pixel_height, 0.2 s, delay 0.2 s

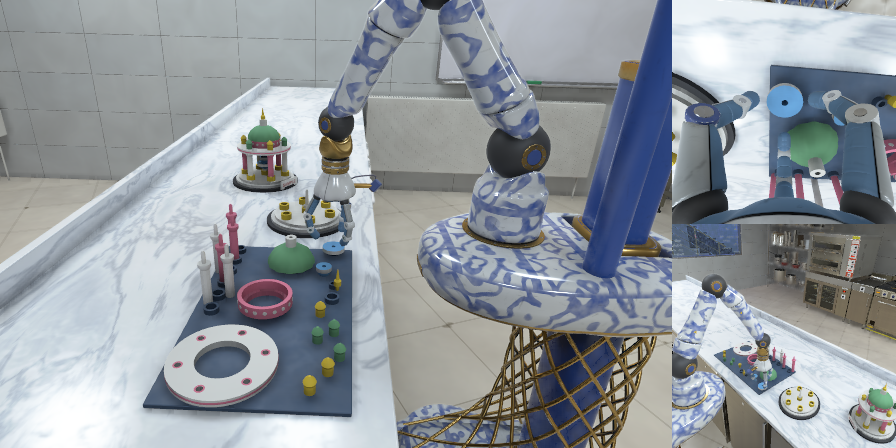R 6 448 938, 0 100 0, -46 0 -89, 63, tips 0 -40 147, 34 20 147, -34 20 147. Base. Camera 509, 1 41 91, 100 -2 0

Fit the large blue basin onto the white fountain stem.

R333235053500500500501t500500500i500500500m499500500
